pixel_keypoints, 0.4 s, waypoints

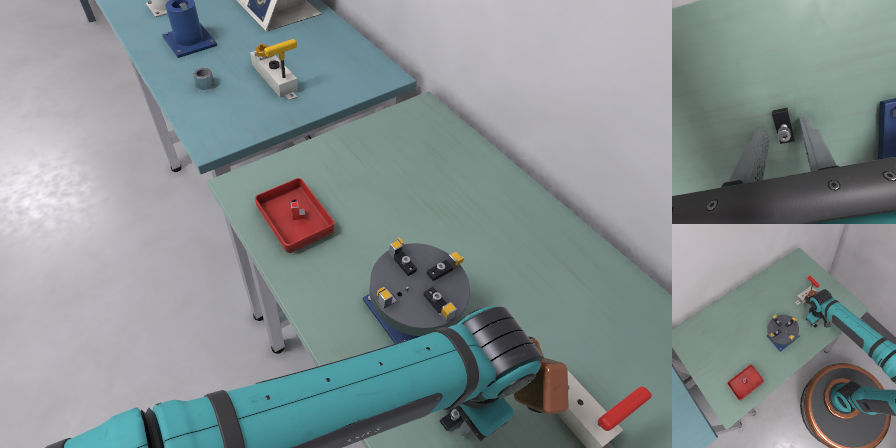R 181 287 732, 0 63 78, -52 -66 53, 36. Camera 779, 0 -62 -78

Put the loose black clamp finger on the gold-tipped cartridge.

R633743513629809511605762511
